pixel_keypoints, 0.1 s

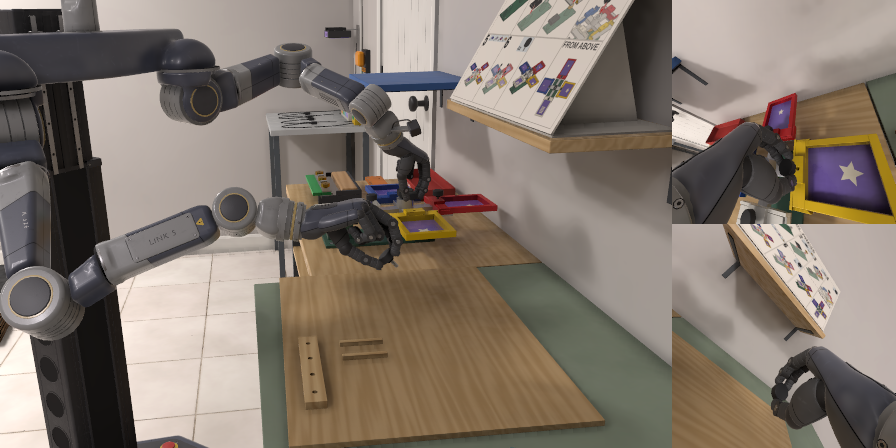R 76 46 1012, 70 70 14, 71 -69 -11, 18, tips 15 29 124, 24 62 125, 6 62 125, -10 43 56, -22 42 51. L 172 -68 1473, 2 95 30, -78 21 -59, 18, tips 15 -29 124, 24 -63 126, 6 -63 125, -10 -43 56, -22 -42 51. Base. Camera 517, -2 -95 -31

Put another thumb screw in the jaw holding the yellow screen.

R493463501543551500553535501t501511497i499493498m500495498r499500500l500500500 L576375501571455504579452499t500488496i498508497m500506498r500500500l500500500 B500500500
